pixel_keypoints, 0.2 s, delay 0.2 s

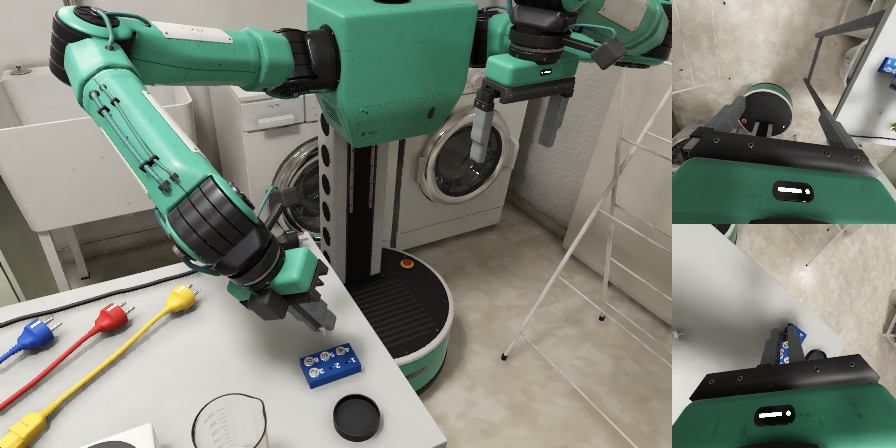R -20 126 618, 53 62 58, 82 -19 -54, 11. L 247 -110 654, 0 82 57, -92 23 -33, 110. Camera 507, 0 -82 -57

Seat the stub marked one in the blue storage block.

R424572505486646485495650485 L696248500637393500711368500
